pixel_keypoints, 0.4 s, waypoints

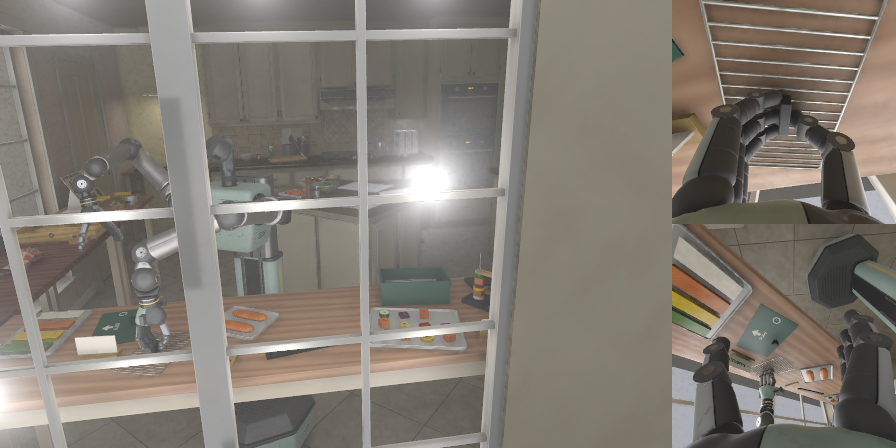R -926 72 1772, 21 97 13, 59 -24 77, 126, tips 0 -75 145, 23 74 147, 0 74 147, -23 74 147. L -580 393 1457, 3 96 28, 98 2 -18, 7, tips 0 14 144, 23 -12 146, 0 -11 146, -23 -11 146. Base. Camera 784, -3 -96 -28

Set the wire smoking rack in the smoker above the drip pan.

R257482500 L314617494322667495317667493t500486494i500506498m500506498r500508497 B500500500
